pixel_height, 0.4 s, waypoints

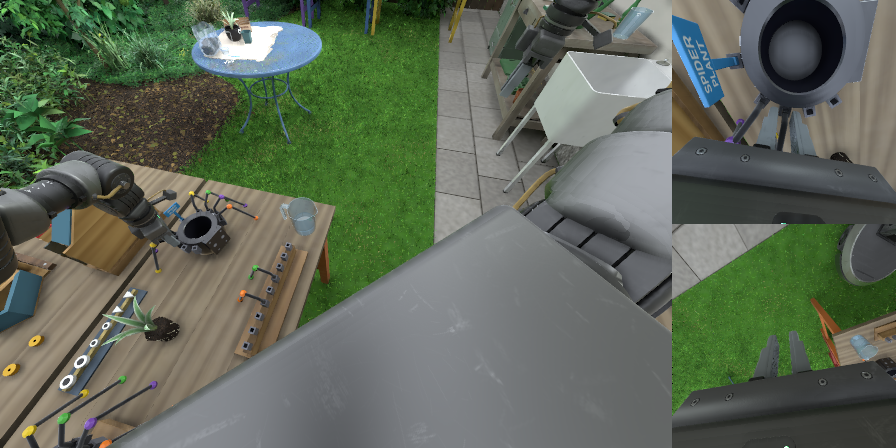R 429 290 586, -12 99 6, -45 0 -89, 16. L -506 612 332, 0 100 0, 70 0 -71, 18. Base. Camera 716, 0 84 54, 100 0 0

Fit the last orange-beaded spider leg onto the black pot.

R507088426 L167235133500501500500 B500500500
